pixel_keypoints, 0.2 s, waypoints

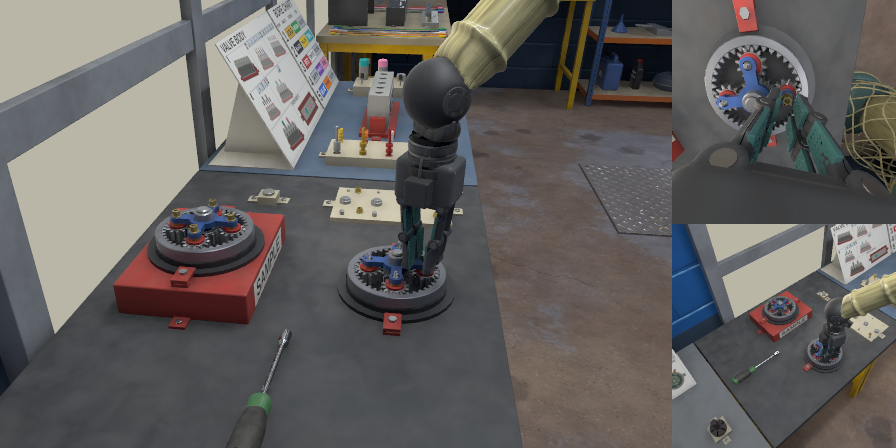R 124 42 847, -1 88 47, 87 24 -44, 19. Base. Camera 509, 0 -88 -47

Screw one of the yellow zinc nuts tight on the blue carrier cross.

R592427500571536501600548498 B500500500
